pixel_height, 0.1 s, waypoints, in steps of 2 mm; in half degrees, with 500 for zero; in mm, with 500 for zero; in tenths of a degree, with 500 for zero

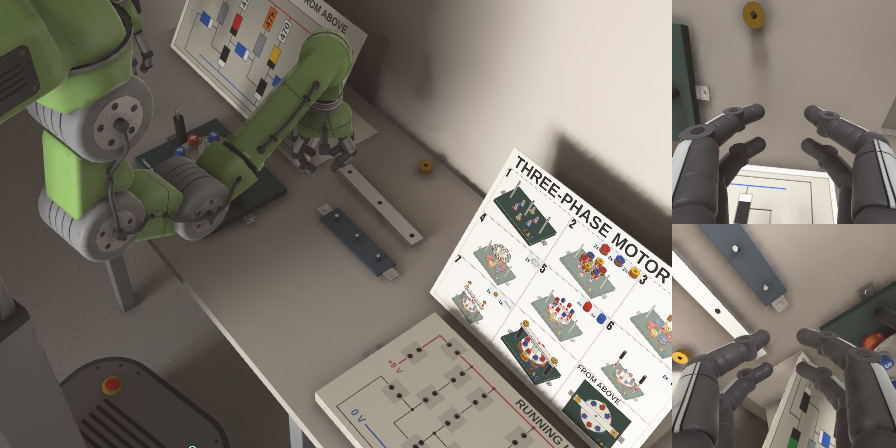R -19 1099 1111, -2 99 13, -100 -2 -5, 24, tips 18 -20 147, 18 20 146, -18 19 146, -18 -20 146. L -412 1114 1392, 0 100 0, -69 0 72, 36, tips 18 26 147, 18 -26 147, -18 -26 147, -18 26 147. Base. Camera 2005, 0 75 66, 100 0 0

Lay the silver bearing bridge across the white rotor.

R355173433493463496501t500500499i500500500m500500500r500500500 L127063446500500500500i500500500m500500500r500500500 B500500500
